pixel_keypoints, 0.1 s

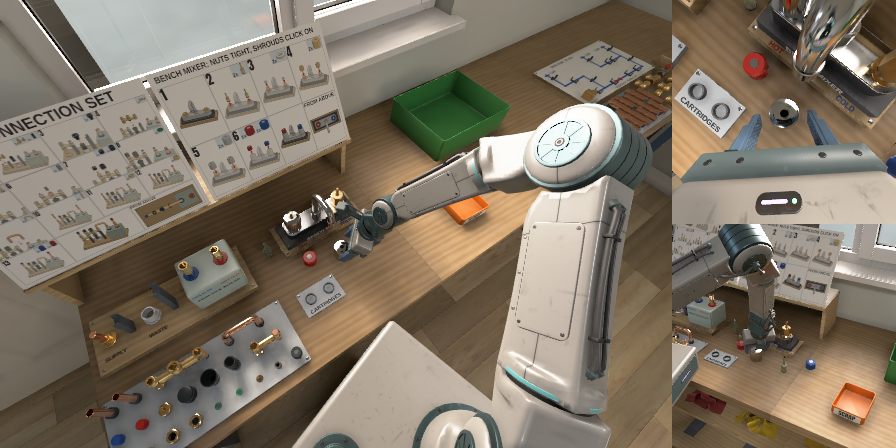R 28 61 847, -42 40 81, 21 -83 52, 66. Base. Head 41 58. Camera 797, 0 -53 -85

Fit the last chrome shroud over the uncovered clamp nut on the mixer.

R527511521503556519509516518 B500500500 E500500
